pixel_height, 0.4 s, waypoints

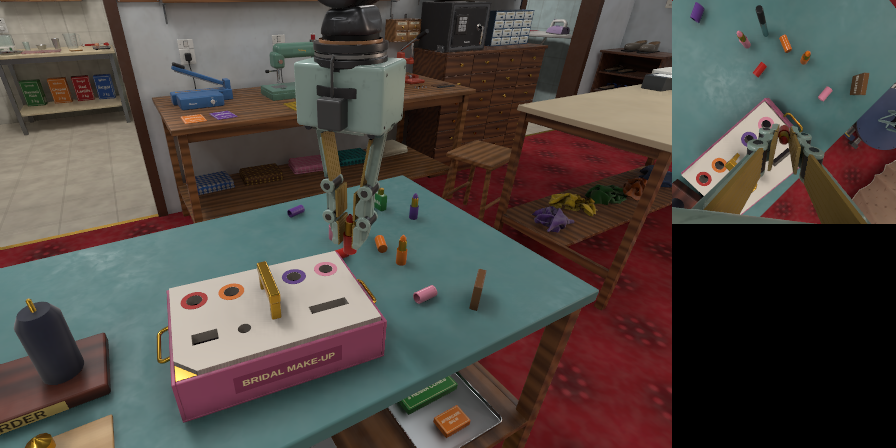R 21 311 518, 1 100 0, 89 -1 -45, 19. Camera 478, 0 50 86, 100 0 0

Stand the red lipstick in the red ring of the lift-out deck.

R248231185499495501492
